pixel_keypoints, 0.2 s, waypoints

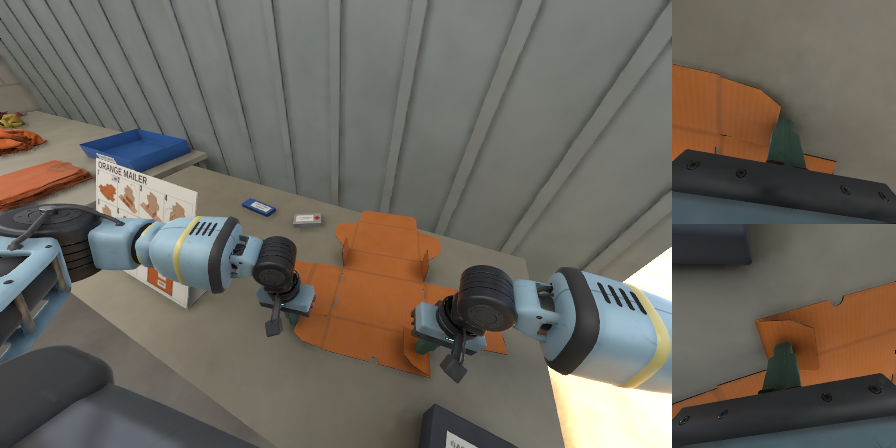R 179 257 468, -20 72 66, -95 -30 5, 0. L -101 228 538, 4 77 64, -97 -13 22, 0. Base. Camera 533, 0 -77 -64

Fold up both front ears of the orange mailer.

R594647541581687530571683534 L448597500454639500461641500 B500500500
